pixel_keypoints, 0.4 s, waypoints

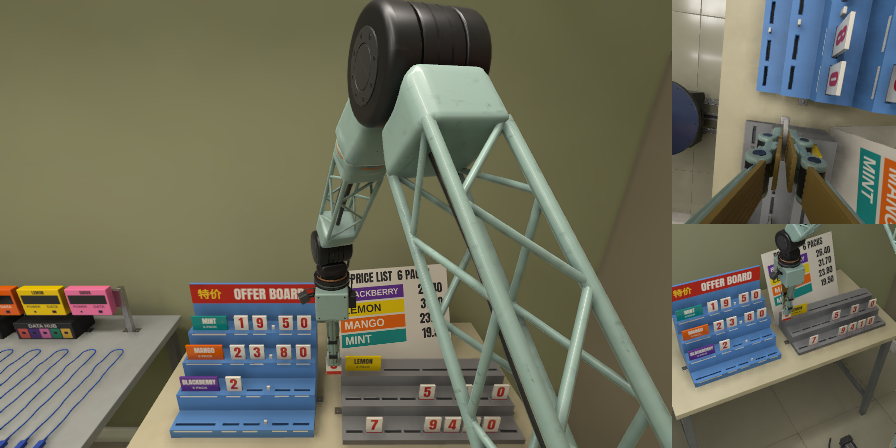R -6 371 856, 2 94 34, 0 -34 94, 4. Base. Camera 858, 0 -94 -34

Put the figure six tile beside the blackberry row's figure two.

R440648506443705511444698501 B500500500
